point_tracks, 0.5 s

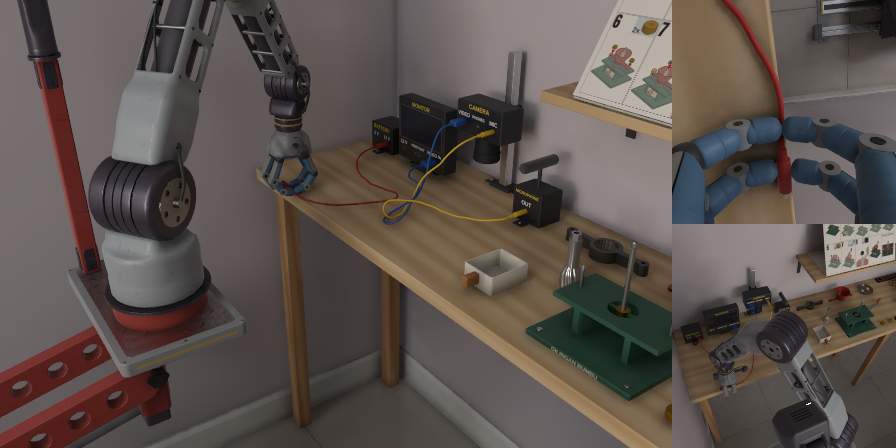R -103 -72 1605, 0 90 43, -89 19 -41, 0, tips 19 -9 131, 18 6 132, -18 13 131, -18 -13 131. Base. Camera 655, -3 -89 -45
0: (287.9, 140.2, 1.554)
1: (293.3, 190.3, 1.609)
2: (285.1, 191.9, 1.601)
3: (0.019, -0.009, 0.131)
4: (0.018, 0.006, 0.132)
5: (-0.018, 0.013, 0.131)
6: (-0.018, -0.013, 0.131)
base: (0.000, 0.000, 0.000)

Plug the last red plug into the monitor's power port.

0: (287.8, 140.9, 1.554)
1: (293.2, 191.0, 1.610)
2: (285.0, 192.5, 1.602)
3: (0.019, 0.018, 0.106)
4: (0.018, -0.031, 0.091)
5: (-0.018, -0.025, 0.095)
6: (-0.018, 0.024, 0.095)
